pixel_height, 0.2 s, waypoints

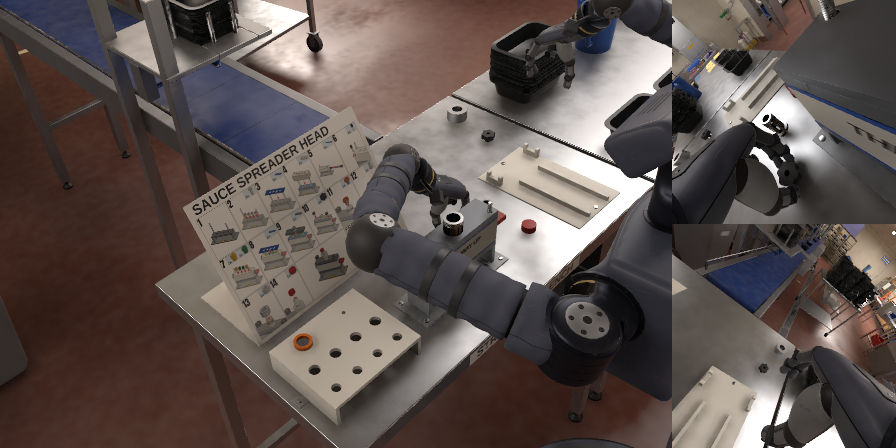R 380 825 1375, 0 100 0, -67 0 74, 71, tips 15 4 125, 24 90 125, 6 90 126, -10 40 66, -21 39 60. L 150 1050 1178, 0 100 0, -91 0 -42, 27, tips 14 -24 125, 24 -65 126, 7 -66 125, -10 -40 65, -21 -39 59. Base. Camera 1070, -6 66 75, 100 9 0

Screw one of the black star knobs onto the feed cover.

R549075245500500500501t500500500i500500500m500500500r500500499l500500500 L447217037500499500485t502483496i498510497m499506497r500500496l501499496 B500500501
